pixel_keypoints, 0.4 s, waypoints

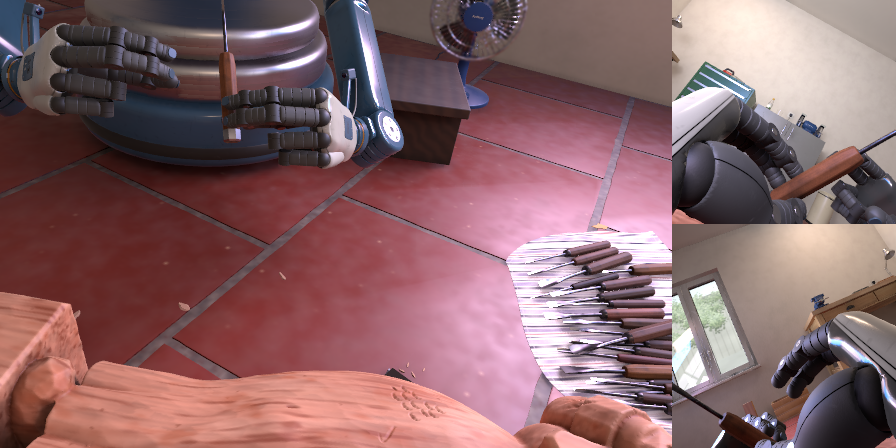R -237 -207 700, 97 10 23, 23 1 -97, 60, tips 21 25 177, 34 106 178, 9 106 178, -14 59 89, -30 56 80. L -138 -153 725, -96 6 -26, -26 -1 96, 18, tips 20 -44 177, 34 -83 179, 9 -84 178, -14 -60 80, -31 -59 72. Camera 592, 10 -81 -58

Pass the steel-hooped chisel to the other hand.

R202249488304284492295257484t500499500i500501500m500502500r500499503l500500504 L484335500400339490402334510t503486496i499507498m499506497r500500500l501501501
